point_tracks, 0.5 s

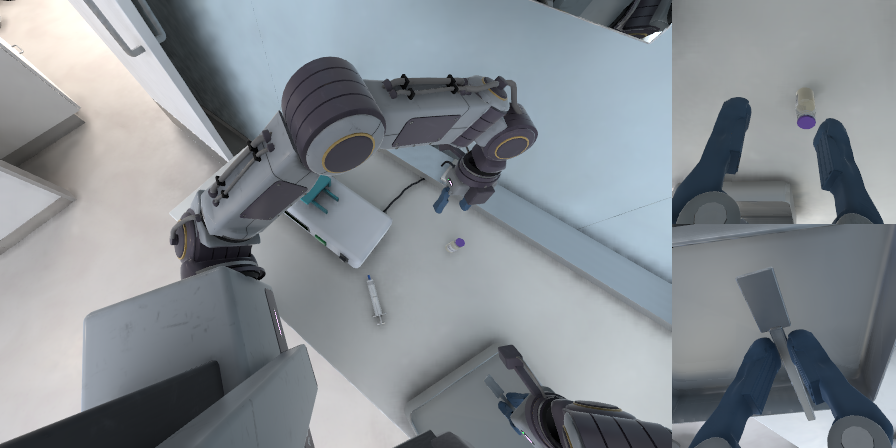R 309 319 398, 9 47 88, 81 -55 22, 6. L 248 -41 483, 2 51 86, 99 -10 4, 42. Base. Camera 570, 0 -36 -93
0: (566.4, 426.2, 0.293)
1: (506.6, 410.4, 0.395)
2: (516.1, 399.6, 0.401)
10: (481.8, 161.6, 0.380)
11: (465.7, 202.1, 0.484)
12: (437.4, 205.0, 0.482)
base: (0.000, 0.000, 0.000)

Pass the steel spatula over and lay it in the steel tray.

0: (591.1, 449.0, 0.289)
1: (516.3, 423.3, 0.393)
2: (528.2, 425.3, 0.392)
10: (481.8, 161.7, 0.380)
11: (465.7, 202.1, 0.484)
12: (437.4, 205.1, 0.482)
